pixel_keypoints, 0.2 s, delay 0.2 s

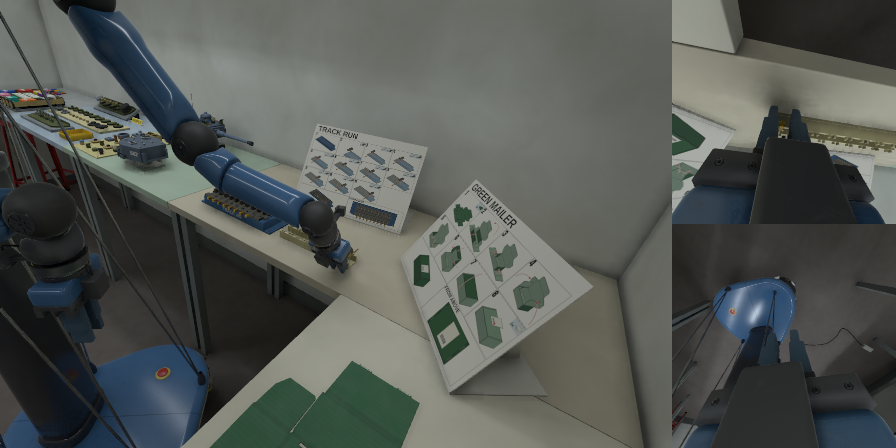R -415 175 548, -9 87 49, 10 50 -86, 18. L 8 109 874, 22 54 81, -82 -34 46, 18. Base. Camera 547, 9 -87 -49

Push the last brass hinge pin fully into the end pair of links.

R231569500 L491526500499557495505562505
